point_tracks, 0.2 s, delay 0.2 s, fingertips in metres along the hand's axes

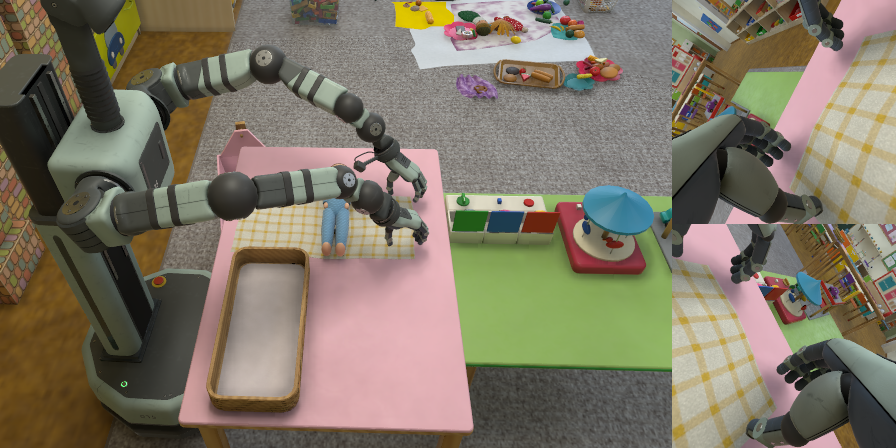R 157 34 1354, 2 68 73, 95 -24 19, 51, tips 13 7 105, 18 71 106, 3 72 105, -10 72 102. L 171 -74 1466, 2 68 73, -93 -26 27, 52, tips 13 -6 105, 17 -71 105, 3 -71 105, -10 -72 102. Base. Camera 1057, -1 -68 -73
0: (405.6, 200.8, 1.266)
1: (387.8, 241.1, 1.347)
2: (416.4, 233.7, 1.361)
3 thumb: (0.013, 0.007, 0.105)
4 index: (0.018, 0.071, 0.106)
5 middle: (0.003, 0.072, 0.105)
6 ring: (-0.010, 0.072, 0.102)
10: (406.0, 157.1, 1.378)
11: (389.1, 190.0, 1.475)
12: (416.6, 196.9, 1.456)
13 thumb: (0.013, -0.006, 0.105)
14 index: (0.017, -0.071, 0.105)
15 middle: (0.003, -0.071, 0.105)
16 ring: (-0.010, -0.072, 0.102)
base: (0.000, 0.000, 0.000)

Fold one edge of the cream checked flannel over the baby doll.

0: (406.4, 208.1, 1.288)
1: (388.9, 247.4, 1.369)
2: (417.2, 239.9, 1.383)
3 thumb: (0.012, 0.007, 0.105)
4 index: (0.018, 0.072, 0.106)
5 middle: (0.003, 0.071, 0.105)
10: (405.9, 163.7, 1.394)
11: (389.3, 195.9, 1.491)
12: (416.5, 202.8, 1.472)
13 thumb: (0.013, -0.007, 0.105)
14 index: (0.018, -0.071, 0.105)
16 ring: (-0.011, -0.072, 0.102)
